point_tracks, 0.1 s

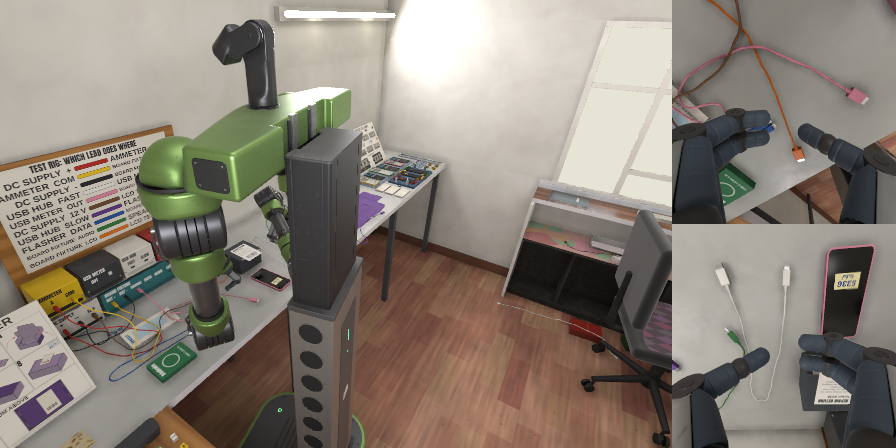R -230 66 1525, -2 86 50, -49 43 -76, 28, tips 0 -23 129, 12 22 130, -12 22 130. L -415 240 1307, -10 84 53, 99 2 17, 27, tips 0 22 129, 12 -22 131, -12 -21 131. Base. Camera 1757, 2 -86 -50
0: (278.8, 213.7, 1.465)
1: (283.9, 236.1, 1.543)
2: (277.0, 241.3, 1.507)
3: (0.000, -0.023, 0.129)
4: (0.012, 0.022, 0.130)
5: (-0.012, 0.022, 0.130)
10: (217.9, 263.5, 1.243)
11: (226.9, 289.3, 1.311)
12: (213.5, 289.5, 1.303)
13: (0.000, 0.022, 0.129)
14: (0.012, -0.022, 0.131)
15: (-0.012, -0.021, 0.131)
base: (0.000, 0.000, 0.000)

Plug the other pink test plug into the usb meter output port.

0: (278.9, 213.7, 1.465)
1: (284.0, 236.0, 1.543)
2: (277.1, 241.3, 1.507)
4: (0.012, 0.023, 0.130)
10: (221.6, 262.3, 1.253)
11: (231.6, 289.1, 1.315)
12: (218.1, 290.8, 1.302)
13: (0.000, 0.023, 0.129)
